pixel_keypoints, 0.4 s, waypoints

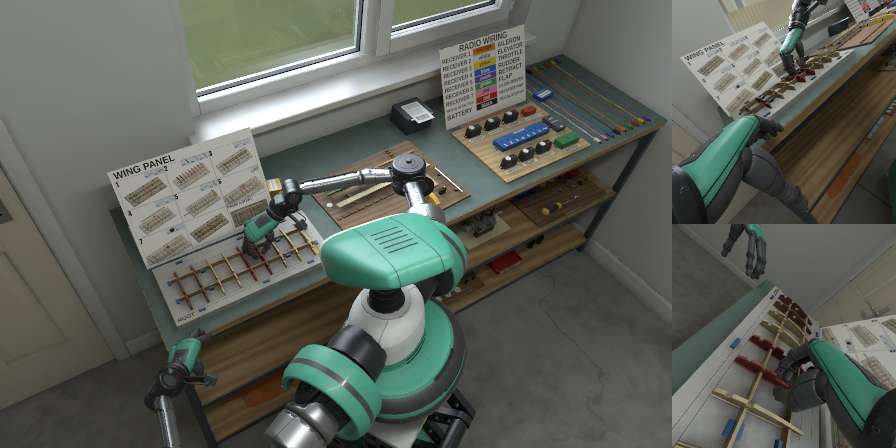R -225 83 1530, -10 67 74, -87 30 -39, 12, tips 15 33 124, 24 61 126, 6 60 125, -10 41 65, -22 40 58. L -331 345 1326, 19 42 89, 10 89 -44, 96, tips 15 12 123, 21 -106 124, 4 -106 125, -13 -107 122, -28 -104 102. Base. Camera 2106, 4 -66 -75

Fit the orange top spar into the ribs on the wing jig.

R429480490434520491423524492t500500500i500500499m500501500r500498501l501499501 L350685500 B500500500
